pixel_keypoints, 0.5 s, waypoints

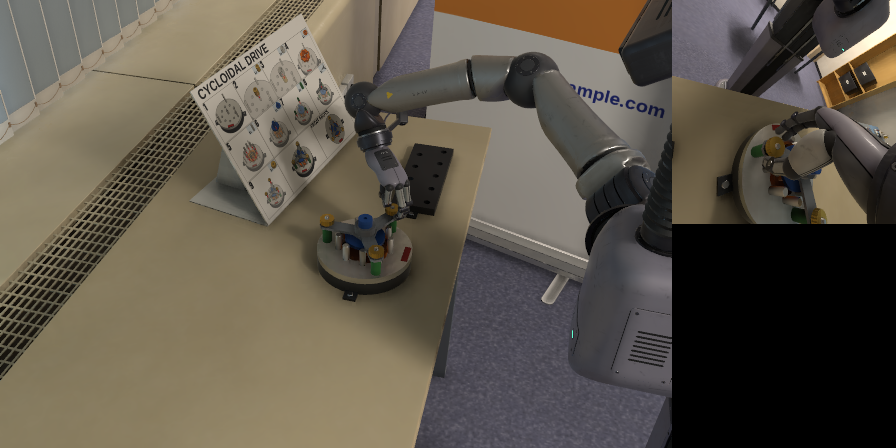R 105 -32 1365, 0 79 61, 46 55 -70, 35, tips 12 16 104, 20 62 105, 5 64 105, -8 34 53. Base. Camera 903, 0 -79 -61

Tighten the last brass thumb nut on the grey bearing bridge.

R558391500539474484571472515t500499500i500500500m500499501r500500503 B500500500
